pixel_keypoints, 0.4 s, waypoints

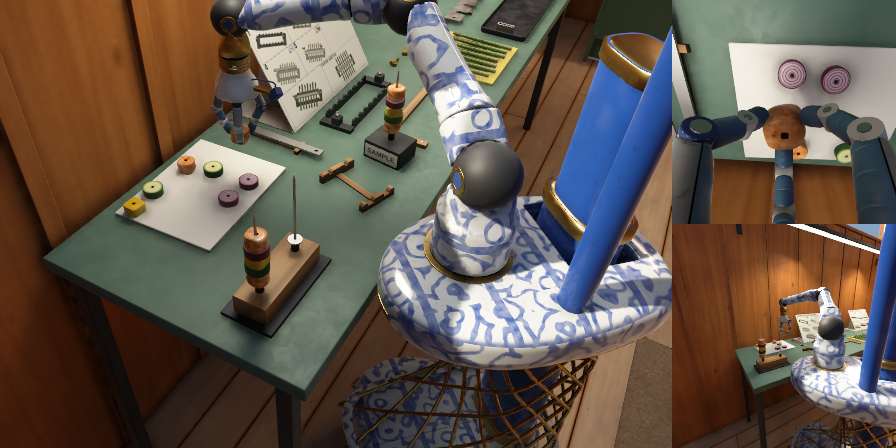R -202 -197 1288, -4 73 69, -81 38 -44, 33, tips 0 -24 146, 22 12 146, -21 12 146. Base. Camera 1676, 3 -74 -68

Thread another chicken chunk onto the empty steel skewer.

R413275421425353423408362427t500508497i490493496m509495496 B500500500
